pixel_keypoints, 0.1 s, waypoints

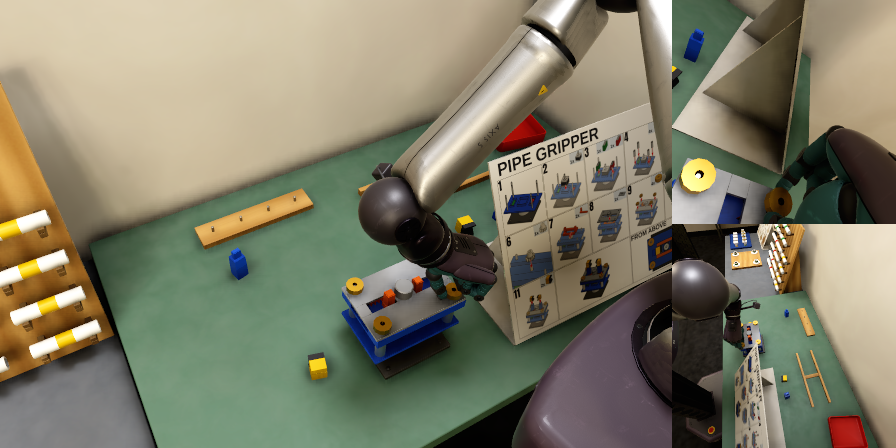R 169 94 845, 0 68 73, 97 -19 18, 9, tips 15 31 124, 15 63 125, 7 45 63, -10 43 56, -22 42 51. Camera 807, 0 -68 -73

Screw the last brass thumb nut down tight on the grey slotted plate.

R629513501609597503622596498t503523492i504477491m500500500r500499500l501499500
